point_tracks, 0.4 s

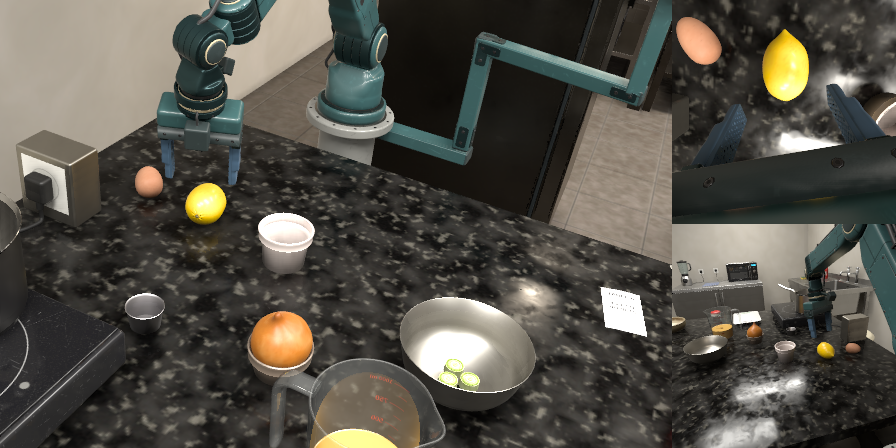R -196 -77 1098, -12 69 72, 99 11 7, 80. Camera 672, 12 -82 -56
0: (200.0, 104.3, 1.012)
1: (166.0, 166.4, 1.094)
2: (234.9, 174.0, 1.101)

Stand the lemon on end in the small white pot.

0: (192.8, 109.9, 1.011)
1: (166.7, 166.7, 1.106)
2: (232.2, 180.1, 1.096)
